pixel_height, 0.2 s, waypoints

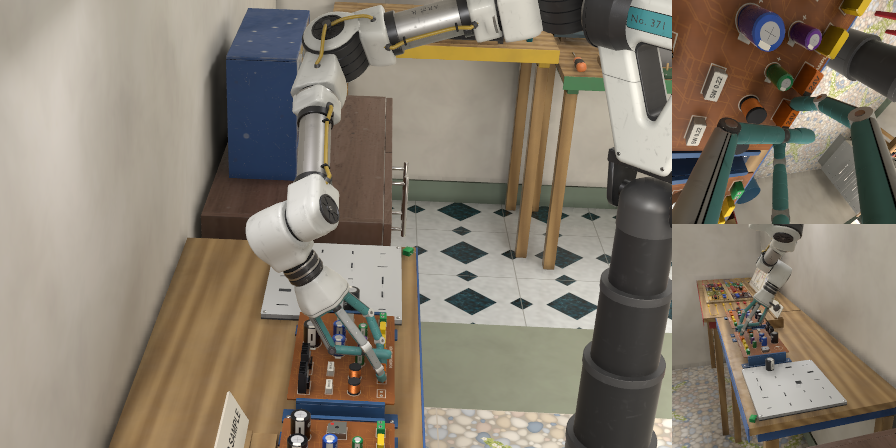R 89 988 1423, 56 83 -4, 83 -56 -5, 33, tips 0 30 179, 17 5 202, -20 5 202. Base. Camera 1033, 1 45 89, 100 -2 0

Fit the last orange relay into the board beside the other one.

R377368046501499499486t500500500i491498498m510498498 B500500500
